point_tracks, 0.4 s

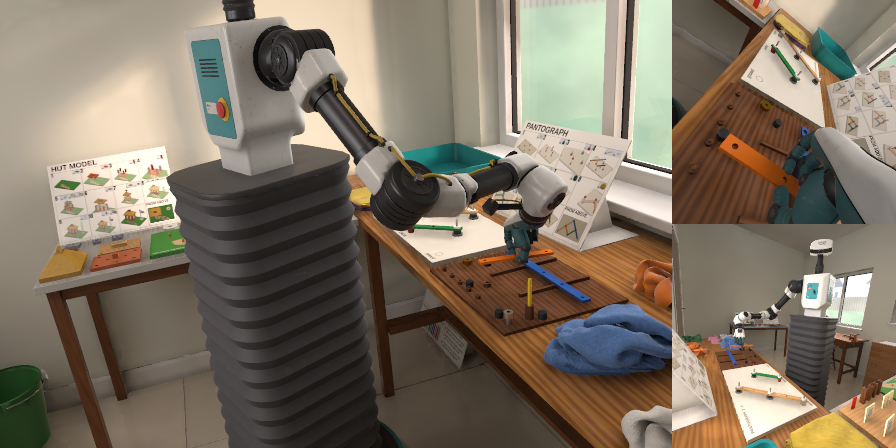R 407 82 1276, 12 93 34, -7 -34 94, 6, tips 18 32 106, 19 61 108, 6 45 62, -10 43 56, -22 42 51. Base. Camera 634, -12 -93 -34
0: (515.8, 209.3, 1.235)
1: (518.6, 262.0, 1.264)
2: (514.3, 257.3, 1.289)
3: (0.018, 0.032, 0.106)
4: (0.019, 0.061, 0.108)
5: (0.006, 0.045, 0.062)
6: (-0.010, 0.043, 0.056)
7: (-0.022, 0.042, 0.051)
base: (0.000, 0.000, 0.000)

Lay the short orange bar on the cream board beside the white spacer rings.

0: (515.8, 209.3, 1.235)
1: (518.1, 261.4, 1.267)
2: (514.8, 257.8, 1.286)
3: (0.019, 0.038, 0.103)
4: (0.020, 0.052, 0.104)
5: (0.006, 0.044, 0.063)
7: (-0.021, 0.041, 0.052)
base: (0.000, 0.000, 0.121)
